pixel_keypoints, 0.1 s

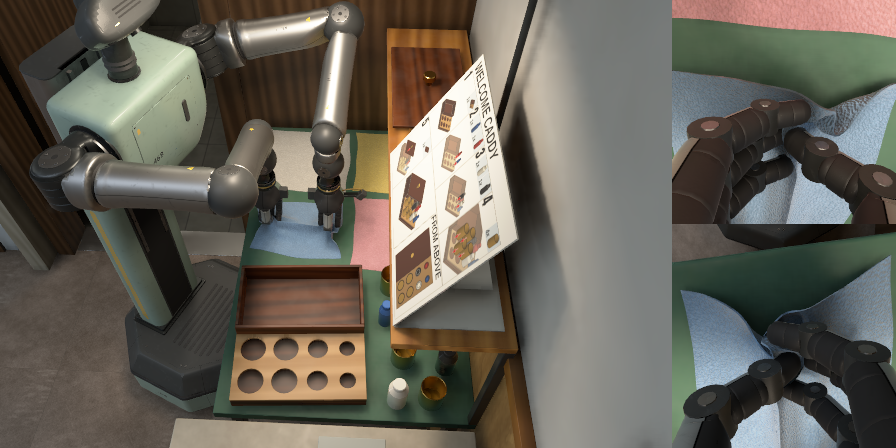R -180 -15 1571, 0 60 80, 9 -79 60, 1, tips 0 2 141, 23 -1 141, 0 21 146, -23 2 145. L -18 -3 1562, 0 62 79, -7 79 -61, 0, tips 0 9 141, 23 7 139, 0 -5 149, -23 1 142. Base. Camera 2065, 0 -62 -78

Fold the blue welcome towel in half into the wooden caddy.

R428441492432487494433482491t500524481i500496498m500482493r500486493 L493447491493495492494486492t500478487i500500499m500524488r500507497 B500500500
